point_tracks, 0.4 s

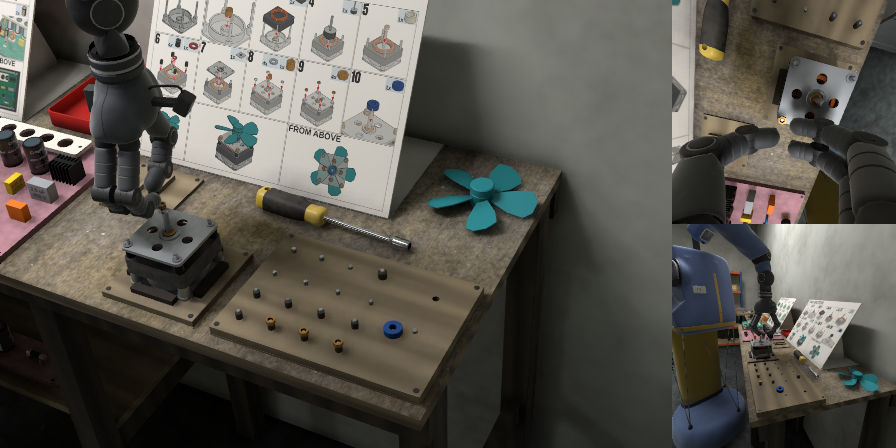R -234 -33 1189, 7 79 61, -30 60 -74, 10, tips 0 -17 159, 15 16 160, -15 16 160. Camera 766, -7 -78 -62
0: (128.2, 113.8, 1.115)
1: (153.1, 189.5, 1.200)
2: (142.4, 203.4, 1.178)
3: (0.000, -0.017, 0.159)
4: (0.015, 0.016, 0.160)
5: (-0.015, 0.016, 0.160)

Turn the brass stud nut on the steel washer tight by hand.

0: (134.9, 115.4, 1.118)
1: (159.3, 190.7, 1.202)
2: (148.6, 204.9, 1.180)
